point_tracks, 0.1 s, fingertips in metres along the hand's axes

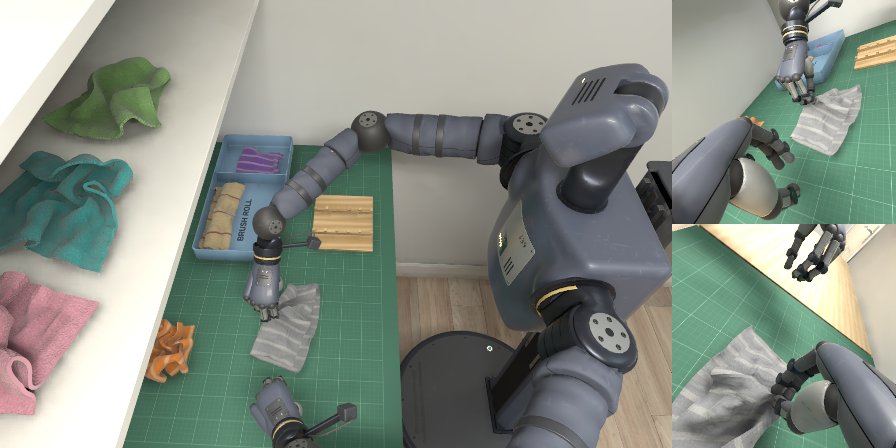R -146 203 1116, 0 63 77, -15 76 -63, 0, tips 16 42 122, 23 54 125, 6 53 123, -10 43 56, -22 41 51. L -97 348 941, 2 35 94, 59 75 -29, 23, tips 15 -28 124, 24 -66 125, 6 -66 125, -10 -41 65, -22 -39 60. Base. Camera 1840, 0 -63 -78
0: (267.2, 282.1, 1.024)
1: (273.8, 305.8, 1.123)
2: (271.8, 313.3, 1.110)
3 thumb: (0.016, 0.042, 0.122)
4 index: (0.023, 0.054, 0.125)
5 middle: (0.006, 0.053, 0.123)
6 ring: (-0.010, 0.043, 0.056)
7 little: (-0.022, 0.041, 0.051)
10: (277.8, 398.8, 0.828)
11: (292.0, 408.5, 0.934)
12: (279.8, 389.7, 0.947)
13 thumb: (0.015, -0.028, 0.124)
14 index: (0.024, -0.066, 0.125)
15 middle: (0.006, -0.066, 0.125)
16 ring: (-0.010, -0.041, 0.065)
17 little: (-0.022, -0.039, 0.060)
base: (0.000, 0.000, 0.000)

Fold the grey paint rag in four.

0: (266.4, 284.3, 1.032)
1: (273.0, 308.0, 1.130)
2: (271.2, 315.4, 1.118)
3 thumb: (0.016, 0.047, 0.120)
4 index: (0.022, 0.051, 0.123)
5 middle: (0.006, 0.053, 0.122)
10: (277.8, 398.8, 0.828)
11: (292.0, 408.5, 0.934)
12: (279.8, 389.6, 0.947)
14 index: (0.024, -0.065, 0.125)
15 middle: (0.006, -0.065, 0.125)
16 ring: (-0.010, -0.041, 0.066)
17 little: (-0.021, -0.040, 0.059)
